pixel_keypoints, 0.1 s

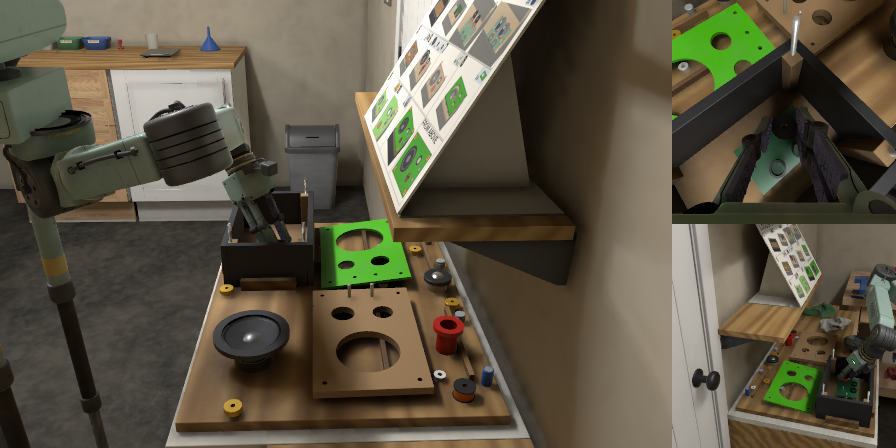R -118 30 1105, 43 90 6, -62 34 -71, 30. Base. Camera 590, 0 -90 -44

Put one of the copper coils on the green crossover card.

R413443502444521493436527512 B500500500
